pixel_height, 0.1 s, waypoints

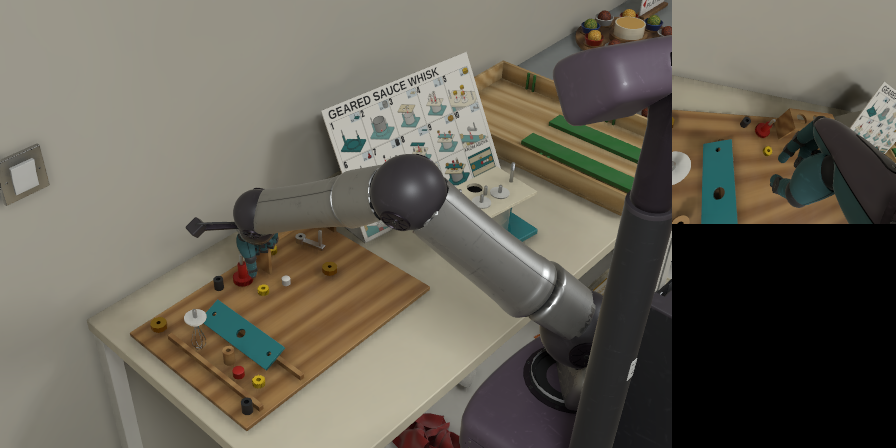R -169 1085 1264, 0 100 1, -15 -1 99, 7, tips 15 31 124, 15 63 125, 6 43 74, -10 40 66, -21 39 59. Base. Camera 1248, -1 62 79, 100 1 0

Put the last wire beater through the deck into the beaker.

R211282154501503499499t500500500i500499500m500499499r500500499l500500500 B500500500
